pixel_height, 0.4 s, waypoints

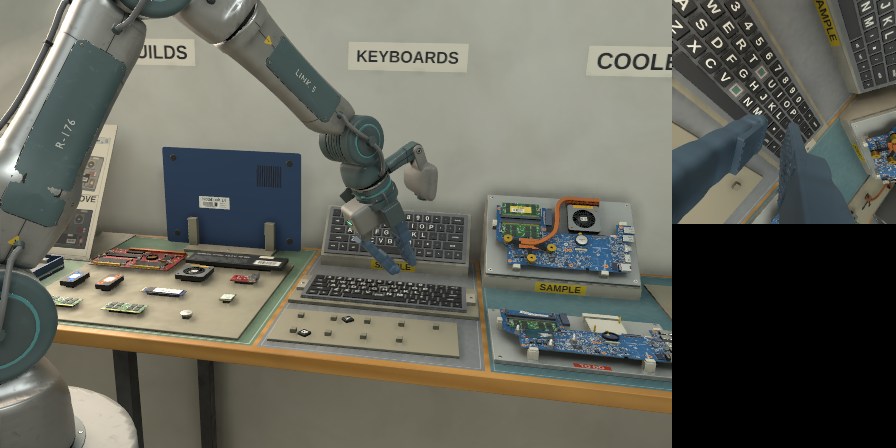R 126 341 983, 41 87 29, 81 -49 33, 18. Base. Camera 427, 1 27 96, 100 -2 0

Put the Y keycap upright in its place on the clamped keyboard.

R383264083472432472500 B500500500
